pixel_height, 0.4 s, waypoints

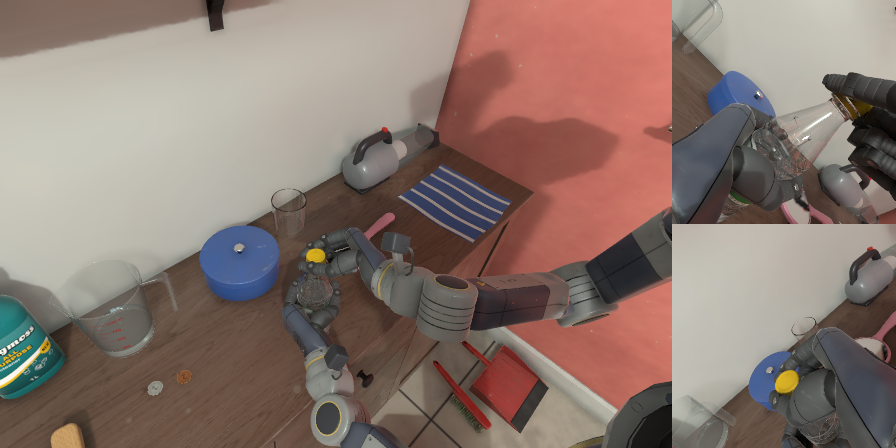R -12 491 416, -90 42 10, 11 0 99, 4, tips 15 31 123, 18 53 123, 6 46 63, -10 43 56, -22 42 51. L 13 587 440, 34 0 94, 94 0 -34, 25, tips 16 -21 122, 21 -65 123, 5 -56 124, -12 -62 121, -27 -74 109. Camera 696, 5 70 71, 100 -7 0

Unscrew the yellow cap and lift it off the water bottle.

R306257205500484500496t504529488i503477488m500500500r500500500l501500500 L321282107501509500485t497475494i500512497m500508497r500505498l501504500
